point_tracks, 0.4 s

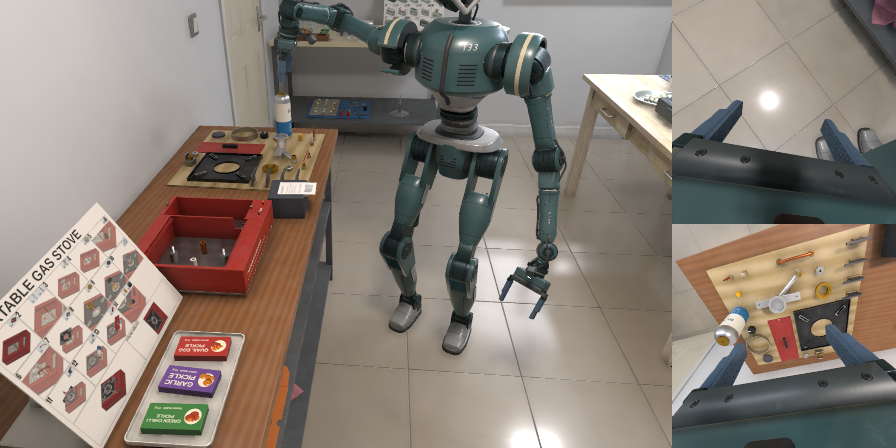R -178 -525 1775, -15 82 55, -12 53 -84, 110. L 608 276 1714, -41 90 17, -60 -40 69, 110. Base. Camera 1618, -1 -85 -53
0: (287.4, 36.6, 1.709)
1: (287.5, 66.8, 1.829)
2: (280.1, 77.5, 1.720)
10: (533.2, 273.7, 1.694)
11: (500.3, 295.5, 1.759)
12: (533.0, 315.4, 1.669)
base: (0.000, 0.000, 0.000)

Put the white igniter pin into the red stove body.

0: (292.1, 43.0, 1.732)
1: (289.5, 74.0, 1.833)
2: (284.7, 81.1, 1.760)
